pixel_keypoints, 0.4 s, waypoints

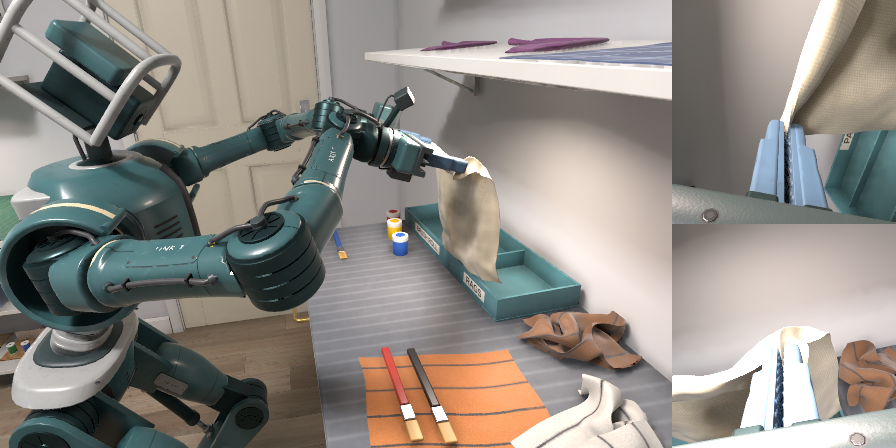R 206 -100 727, 96 19 22, 14 39 -91, 3. L 183 -169 899, 96 19 22, -25 91 33, 3. Base. Camera 498, -7 -92 -39

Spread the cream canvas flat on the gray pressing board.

R556414517616437522622445517 L535380514583413517589394515 B500500500
